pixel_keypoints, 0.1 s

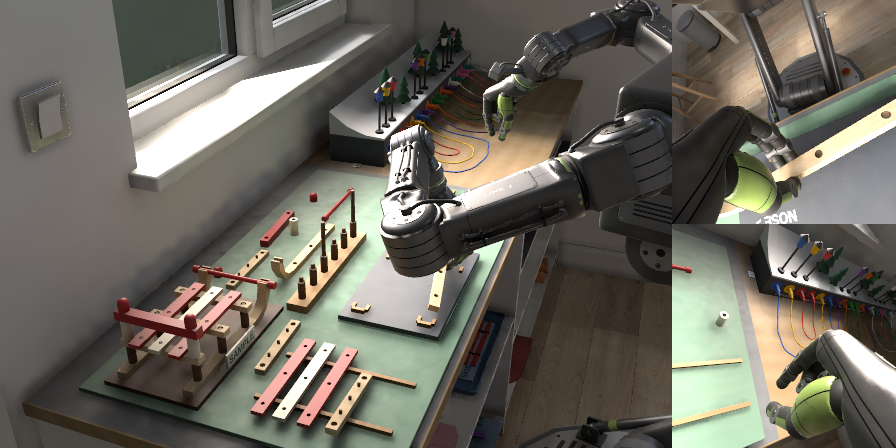R 348 -198 1629, 2 89 46, -47 -40 79, 7, tips 15 31 124, 15 62 125, 6 44 74, -10 40 66, -22 39 60. L 200 64 1396, -17 86 49, -97 -24 10, 13, tips 15 -32 124, 24 -60 126, 7 -60 125, -10 -43 56, -22 -42 51. Base. Camera 763, -2 -89 -46

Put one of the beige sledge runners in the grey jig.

R663282500664366498654358502t500500500i500501500m500500500r500500500l501500500 L626473490604554493614559492t502482494i498510496m499508496r500501500l500500500 B500500500
